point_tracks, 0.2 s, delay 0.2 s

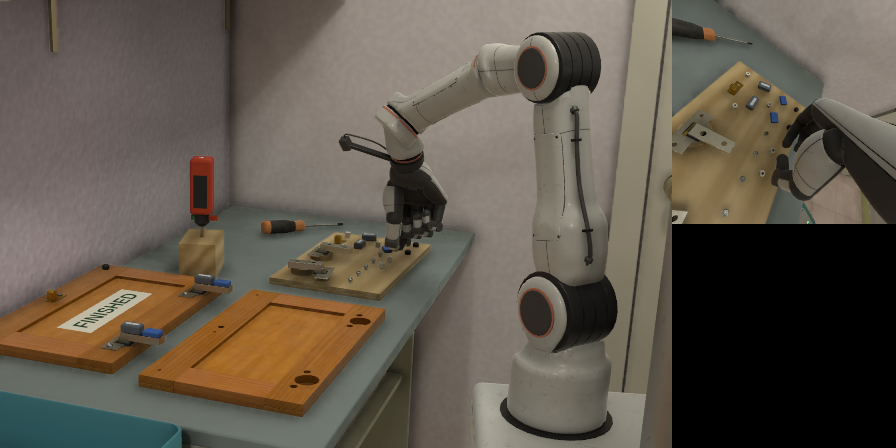R 124 56 1907, -11 99 8, 38 -3 92, 4, tips 24 48 154, 25 85 156, 9 62 106, -14 57 94, -31 55 84. Camera 1391, 3 -96 -26
0: (404.3, 191.5, 1.898)
1: (395.1, 251.6, 1.896)
2: (399.1, 250.9, 1.918)
3: (0.024, 0.048, 0.154)
4: (0.025, 0.085, 0.156)
5: (0.009, 0.062, 0.106)
6: (-0.014, 0.057, 0.094)
7: (-0.031, 0.055, 0.084)

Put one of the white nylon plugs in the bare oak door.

0: (403.6, 194.0, 1.899)
1: (395.0, 254.2, 1.897)
2: (398.8, 253.4, 1.919)
7: (-0.029, 0.056, 0.085)
